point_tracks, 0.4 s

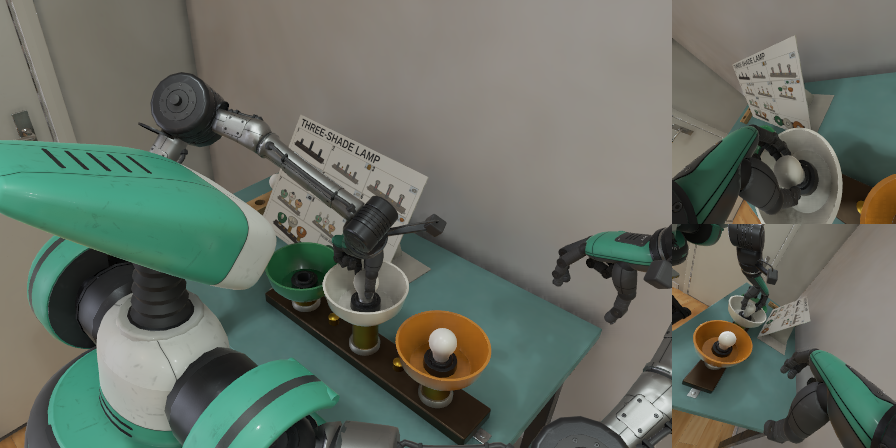R 366 104 803, -7 75 66, -56 -58 59, 70, tips 15 5 124, 23 90 125, 6 89 125, -10 40 66, -21 39 60. L 53 99 973, 1 82 57, 13 57 -81, 41, tips 15 -17 125, 24 -73 126, 6 -73 126, -10 -41 66, -21 -39 59. Base. Camera 823, -1 -82 -57
0: (619.7, 234.0, 0.724)
1: (612.2, 315.4, 0.777)
2: (560.9, 275.1, 0.830)
3: (0.015, 0.005, 0.124)
4: (0.023, 0.090, 0.125)
5: (0.006, 0.089, 0.125)
6: (-0.010, 0.040, 0.066)
7: (-0.021, 0.039, 0.060)
10: (366.1, 223.4, 0.904)
11: (367.9, 290.5, 0.948)
12: (361.8, 268.1, 0.998)
13: (0.015, -0.017, 0.125)
14: (0.024, -0.073, 0.126)
15: (0.006, -0.073, 0.126)
16: (-0.010, -0.041, 0.066)
17: (-0.021, -0.039, 0.059)
base: (0.000, 0.000, 0.000)

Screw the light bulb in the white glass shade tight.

0: (619.9, 234.3, 0.724)
1: (612.4, 315.6, 0.776)
2: (561.1, 275.3, 0.830)
10: (366.4, 223.5, 0.903)
11: (364.6, 287.1, 0.955)
12: (365.4, 271.5, 0.989)
13: (0.017, -0.042, 0.119)
14: (0.023, -0.061, 0.123)
15: (0.006, -0.061, 0.121)
16: (-0.010, -0.041, 0.061)
17: (-0.020, -0.040, 0.055)
